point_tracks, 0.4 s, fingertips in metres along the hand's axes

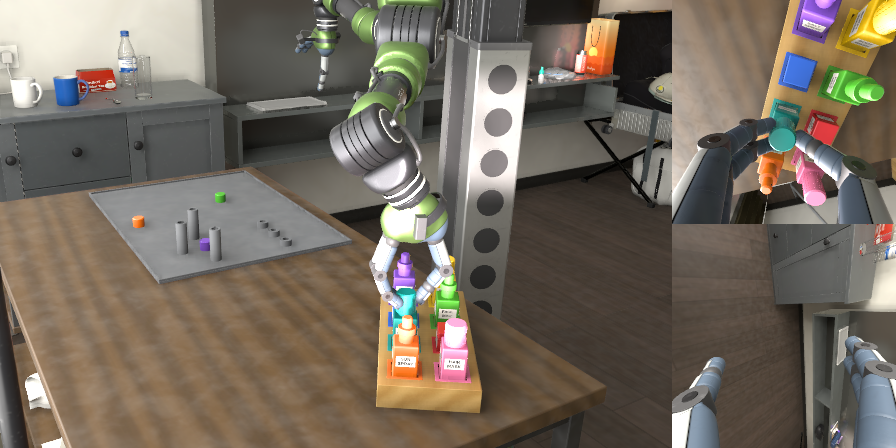R -72 -461 2154, -34 52 78, -39 -84 39, 126, tips 0 -75 146, 12 74 147, -12 74 147. L 101 100 1029, -4 93 37, 99 0 12, 17, tips 0 18 143, 12 -17 146, -12 -15 145. Base. Camera 574, 2 -93 -36
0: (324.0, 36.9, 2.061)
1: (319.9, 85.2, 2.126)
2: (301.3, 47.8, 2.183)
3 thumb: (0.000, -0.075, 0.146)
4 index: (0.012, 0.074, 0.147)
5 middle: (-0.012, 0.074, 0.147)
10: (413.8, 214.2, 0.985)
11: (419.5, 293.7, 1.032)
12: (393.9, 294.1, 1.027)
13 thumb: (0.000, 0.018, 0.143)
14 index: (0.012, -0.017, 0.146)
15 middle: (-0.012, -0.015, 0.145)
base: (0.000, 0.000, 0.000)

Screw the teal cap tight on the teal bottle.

0: (324.0, 36.9, 2.060)
1: (319.9, 85.2, 2.126)
2: (301.3, 47.8, 2.182)
10: (412.6, 216.0, 0.982)
11: (412.3, 298.3, 1.020)
12: (401.3, 292.3, 1.036)
13 thumb: (0.000, -0.008, 0.131)
14 index: (0.012, 0.006, 0.136)
15 middle: (-0.012, 0.006, 0.136)
